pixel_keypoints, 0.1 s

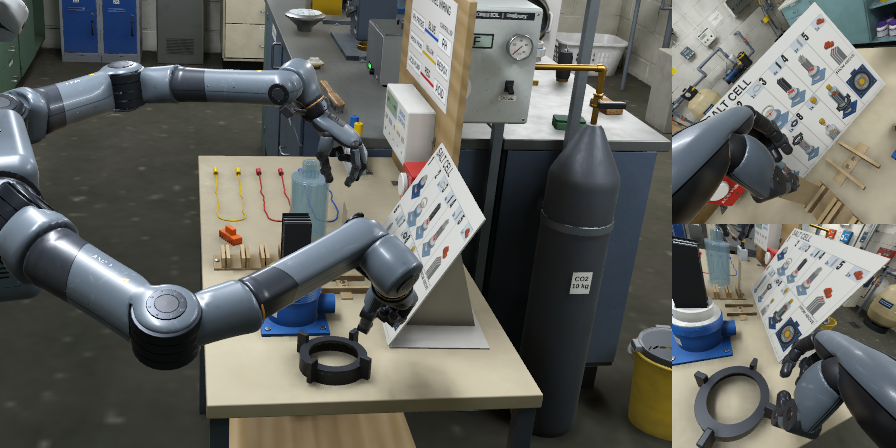R 60 170 1596, -36 76 54, 55 -30 78, 7, tips 17 30 107, 25 62 109, 6 44 75, -13 40 67. L 7 -96 1944, -5 92 39, -98 -12 15, 24, tips 16 -26 124, 25 -67 125, 6 -67 125, -13 -40 67. Camera 1744, 6 -92 -39

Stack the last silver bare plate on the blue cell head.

R562571500531651501537644499t500499500i500500500m500500500r500500499 L511356517496436515517438519t500500500i500500500m500501500r500500500
